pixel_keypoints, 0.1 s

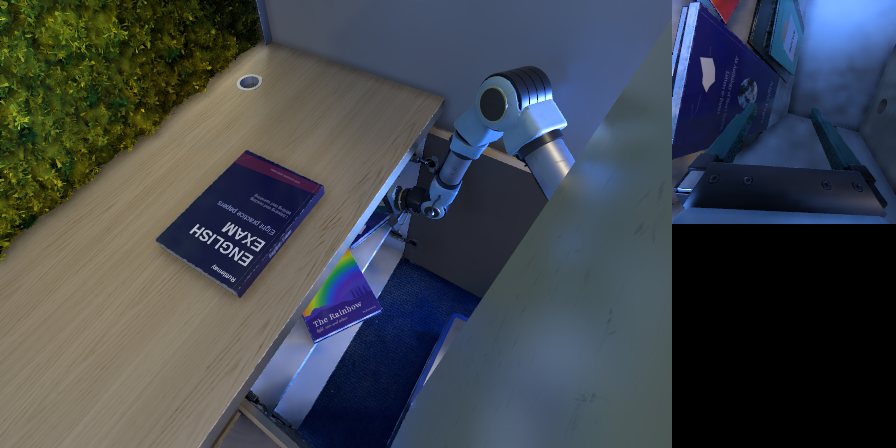R 63 -79 1143, -82 -9 56, -39 -62 -68, 80. Camera 1028, -5 -55 -83

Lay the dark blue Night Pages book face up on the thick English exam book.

R549470528520478525510445525
